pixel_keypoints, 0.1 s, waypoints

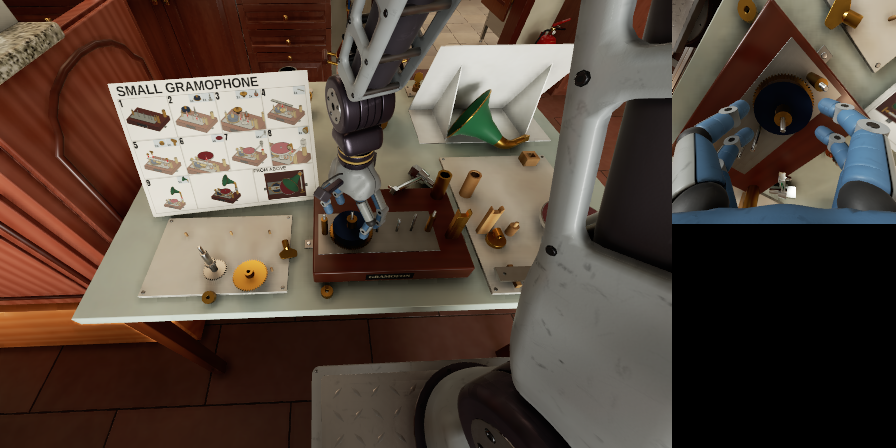R 33 -18 593, 0 61 79, -73 -54 42, 76, tips 19 -46 146, 18 46 147, -18 46 147, -18 -46 147. Base. Head -3 53. Camera 554, 0 -61 -79

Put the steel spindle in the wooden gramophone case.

R497388403512479424484450412t500512500i500485500m500486500r500515500 B500499500
